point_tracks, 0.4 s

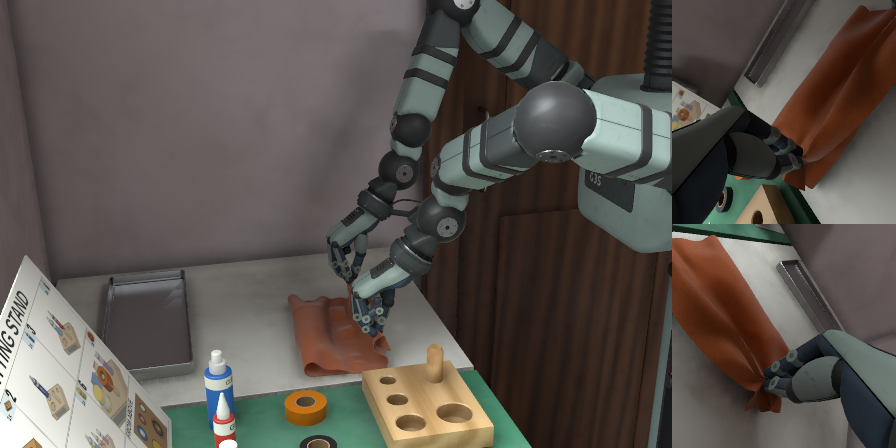R 21 88 1405, 2 93 36, -95 12 -28, 0, tips 13 32 106, 21 41 105, 6 41 106, -8 36 47. L 57 156 1235, 2 94 34, 100 -3 3, 0, tips 12 -32 105, 19 -39 105, 6 -40 106, -8 -36 47. Base. Camera 639, -2 -94 -35
0: (346.6, 208.7, 1.362)
1: (352.8, 273.3, 1.408)
2: (341.8, 275.0, 1.403)
3: (0.013, 0.032, 0.106)
4: (0.021, 0.041, 0.105)
5: (0.006, 0.041, 0.106)
6: (-0.008, 0.036, 0.047)
10: (372.2, 252.3, 1.194)
11: (379.2, 325.5, 1.235)
12: (366.1, 326.0, 1.234)
13: (0.012, -0.032, 0.105)
14: (0.019, -0.039, 0.105)
15: (0.006, -0.040, 0.106)
16: (-0.008, -0.036, 0.047)
base: (0.000, 0.000, 0.000)

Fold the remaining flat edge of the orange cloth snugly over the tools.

0: (343.3, 208.7, 1.362)
1: (349.5, 273.4, 1.407)
2: (338.5, 275.0, 1.402)
3: (0.015, 0.058, 0.095)
4: (0.017, 0.031, 0.101)
5: (0.004, 0.029, 0.099)
6: (-0.008, 0.035, 0.048)
10: (367.9, 252.1, 1.192)
11: (375.0, 325.4, 1.234)
12: (361.8, 325.9, 1.233)
13: (0.015, -0.056, 0.095)
14: (0.017, -0.031, 0.101)
15: (0.003, -0.028, 0.099)
